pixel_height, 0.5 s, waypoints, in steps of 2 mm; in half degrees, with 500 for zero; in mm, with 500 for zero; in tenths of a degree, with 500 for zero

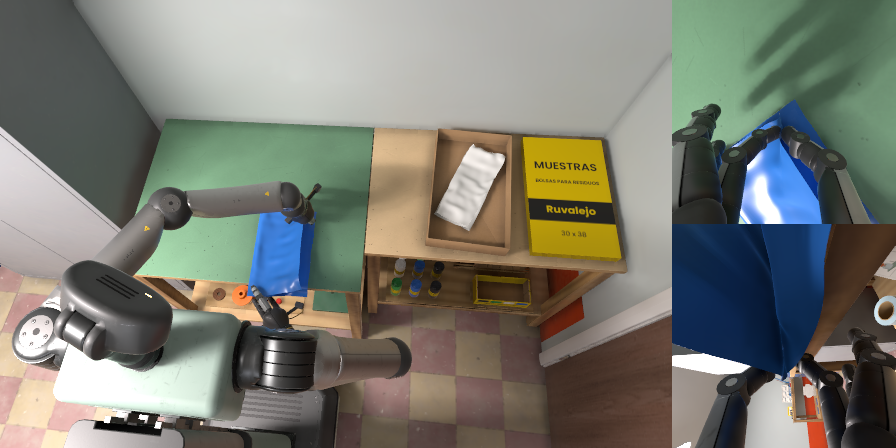R -334 1345 414, -59 -1 81, 0 100 1, 0, tips 0 -10 146, 23 78 145, 0 7 148, -23 77 145. L -184 1308 659, 3 94 33, 70 22 -68, 0, tips 0 6 146, 23 -78 145, 0 -10 148, -23 -78 145. Base. Camera 2150, -6 90 43, 100 6 0

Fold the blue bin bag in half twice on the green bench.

R255291402500499500500t500512495i500500500m500481491r500501500 L304213421499500500500t500491496i500500500m500514494r500499500 B499500500
